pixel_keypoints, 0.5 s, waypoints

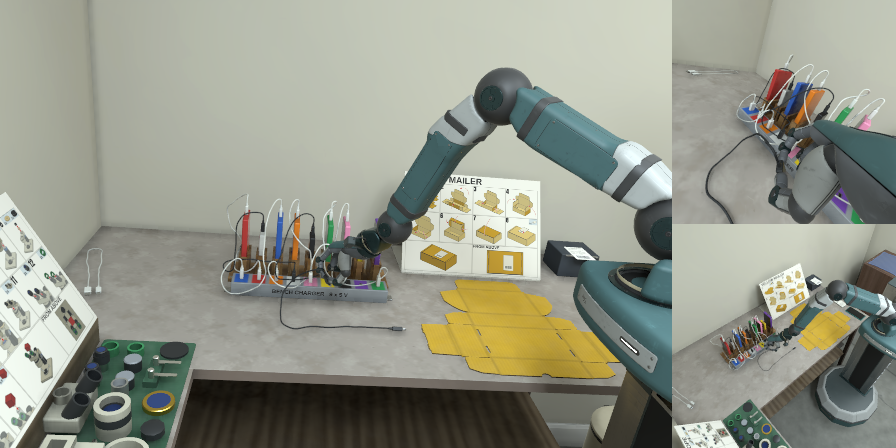R -21 137 1327, -41 88 24, -43 -41 80, 4, tips 16 33 107, 25 58 109, 6 45 62. Base. Camera 707, 10 -93 -37

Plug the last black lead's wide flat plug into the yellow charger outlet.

R522530538491586539490581536t504511494i496488492m500500500 B500500500
